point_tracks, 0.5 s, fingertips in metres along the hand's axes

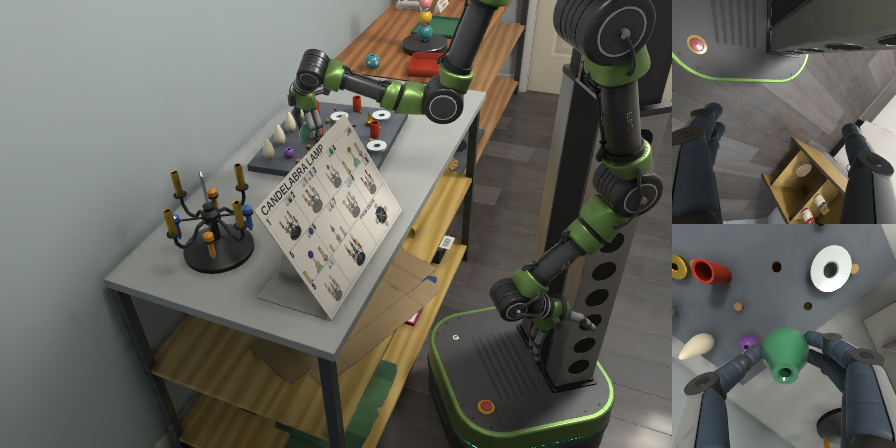R -82 -263 1786, 7 78 63, 55 50 -67, 43, tips 0 -31 145, 12 30 146, -12 30 146. L 550 281 1508, 45 65 61, 87 -46 -16, 126, tips 0 75 145, 12 -74 147, -12 -74 147. Base. Camera 1810, -7 -78 -62
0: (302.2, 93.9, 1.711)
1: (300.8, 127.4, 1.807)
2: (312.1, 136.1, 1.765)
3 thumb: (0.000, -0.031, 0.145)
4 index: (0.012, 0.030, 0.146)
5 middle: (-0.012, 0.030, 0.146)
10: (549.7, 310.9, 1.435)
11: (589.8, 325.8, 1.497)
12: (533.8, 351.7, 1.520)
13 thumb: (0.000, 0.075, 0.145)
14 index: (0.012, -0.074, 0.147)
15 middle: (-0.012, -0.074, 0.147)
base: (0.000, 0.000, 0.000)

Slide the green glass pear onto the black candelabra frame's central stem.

0: (269.7, 92.9, 1.591)
1: (269.7, 130.9, 1.680)
2: (282.3, 136.2, 1.653)
3 thumb: (0.000, -0.022, 0.143)
4 index: (0.012, 0.022, 0.144)
5 middle: (-0.012, 0.022, 0.145)
10: (549.7, 311.0, 1.435)
11: (589.8, 325.9, 1.497)
12: (533.7, 351.8, 1.520)
